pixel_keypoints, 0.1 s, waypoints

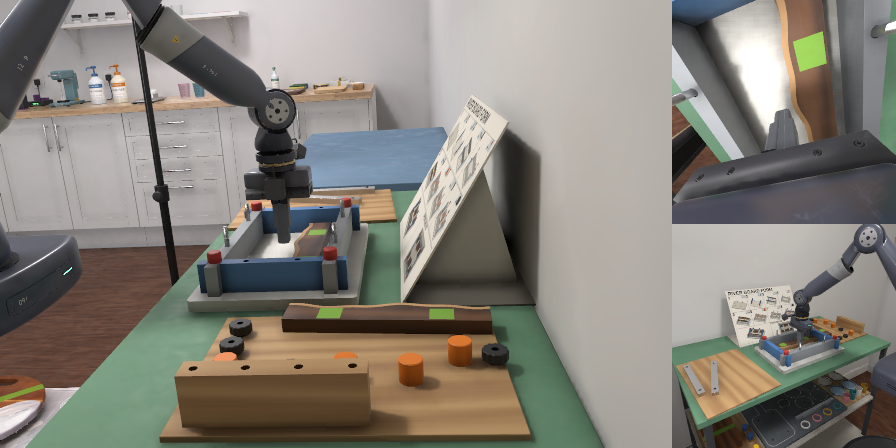R -93 21 1088, 7 96 28, 99 -4 -11, 0. Base. Camera 379, -7 -96 -28

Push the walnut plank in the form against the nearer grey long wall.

R444432504443529504457529504 B500499500
